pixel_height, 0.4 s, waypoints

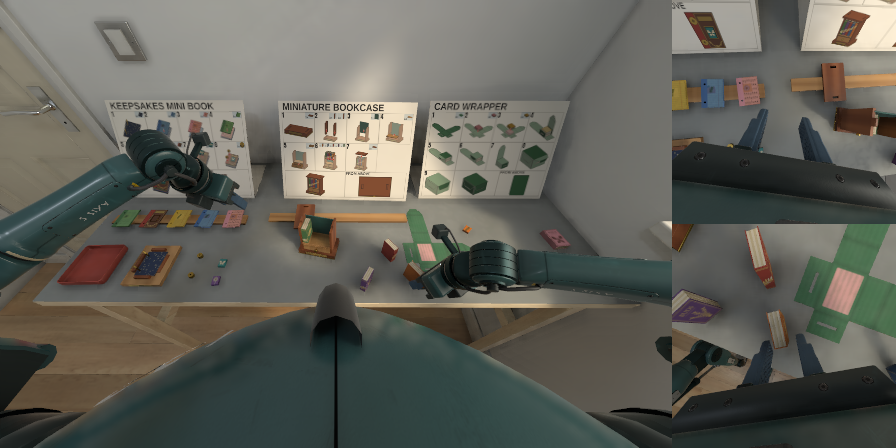R 208 507 249, -20 93 32, 84 -1 54, 34. L -254 385 397, 12 89 43, 96 1 -28, 44. Base. Head 0 50. Camera 541, 0 76 65, 100 0 0

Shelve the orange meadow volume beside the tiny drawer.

R420279034500500500476
